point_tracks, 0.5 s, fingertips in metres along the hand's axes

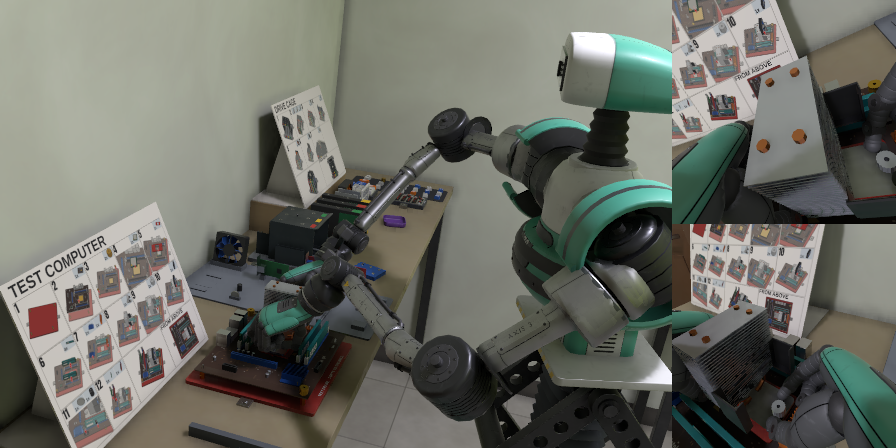R -88 194 1416, -9 94 -34, -99 -11 -4, 10, tips 15 29 124, 15 65 125, 6 44 74, -10 40 66, -21 40 59. L -117 241 1325, -13 87 48, 99 11 8, 9, tips 17 -30 106, 18 -64 108, 6 -43 75, -10 -41 66, -22 -39 60. Base. Camera 1565, 10 -93 -35
0: (298.3, 261.9, 1.456)
1: (299.4, 318.8, 1.416)
2: (284.7, 317.3, 1.415)
3 thumb: (0.015, 0.029, 0.124)
4 index: (0.015, 0.065, 0.125)
5 middle: (0.006, 0.044, 0.074)
6 ring: (-0.010, 0.040, 0.066)
7 little: (-0.021, 0.040, 0.059)
10: (279.4, 297.9, 1.267)
11: (281.3, 349.5, 1.327)
12: (266.1, 348.1, 1.324)
13 thumb: (0.017, -0.030, 0.106)
14 index: (0.018, -0.064, 0.108)
15 middle: (0.006, -0.043, 0.075)
16 ring: (-0.010, -0.041, 0.066)
17 little: (-0.022, -0.039, 0.060)
base: (0.000, 0.000, 0.000)

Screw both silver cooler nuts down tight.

0: (298.4, 262.0, 1.456)
1: (299.8, 318.9, 1.416)
2: (284.6, 317.3, 1.415)
3 thumb: (0.015, 0.028, 0.124)
4 index: (0.015, 0.064, 0.126)
10: (279.1, 297.6, 1.267)
11: (279.2, 349.3, 1.325)
12: (267.4, 348.1, 1.324)
13 thumb: (0.017, -0.034, 0.107)
14 index: (0.018, -0.059, 0.108)
17 little: (-0.021, -0.039, 0.059)
